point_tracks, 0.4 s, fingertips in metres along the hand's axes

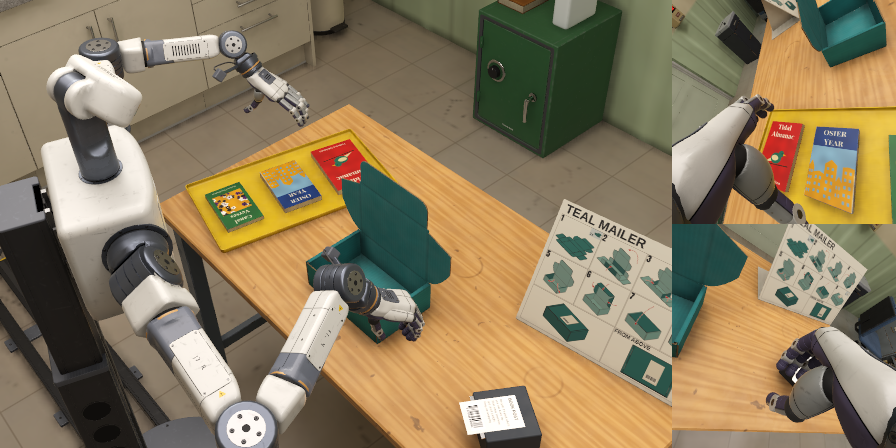R 111 207 1636, 6 73 68, 93 -29 22, 30, tips 16 24 125, 21 69 125, 4 69 125, -12 70 121, -27 72 109. L -160 -272 2189, 7 73 68, -90 -25 36, 96, tips 15 34 109, 21 -128 108, 4 -128 110, -13 -127 108, -30 -122 87. Base. Camera 1500, -6 -73 -68
0: (390.7, 287.4, 1.554)
1: (380.0, 333.3, 1.630)
2: (403.7, 325.1, 1.642)
3 thumb: (0.016, 0.024, 0.125)
4 index: (0.021, 0.069, 0.125)
5 middle: (0.004, 0.069, 0.125)
6 ring: (-0.012, 0.070, 0.121)
7 little: (-0.027, 0.072, 0.109)
10: (268.0, 79.7, 2.108)
11: (254.2, 114.3, 2.210)
12: (293.2, 123.4, 2.169)
13 thumb: (0.015, 0.034, 0.109)
14 index: (0.021, -0.128, 0.108)
15 middle: (0.004, -0.128, 0.110)
16 ring: (-0.013, -0.127, 0.108)
17 little: (-0.030, -0.122, 0.087)
base: (0.000, 0.000, 0.000)

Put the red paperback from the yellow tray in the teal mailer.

0: (390.8, 287.5, 1.555)
1: (380.1, 333.3, 1.631)
2: (403.7, 325.2, 1.642)
4 index: (0.020, 0.070, 0.125)
10: (292.1, 89.1, 2.145)
11: (275.2, 125.9, 2.236)
12: (317.9, 128.3, 2.217)
13 thumb: (0.015, 0.029, 0.112)
14 index: (0.021, -0.125, 0.111)
15 middle: (0.004, -0.126, 0.111)
16 ring: (-0.013, -0.126, 0.109)
17 little: (-0.029, -0.121, 0.087)
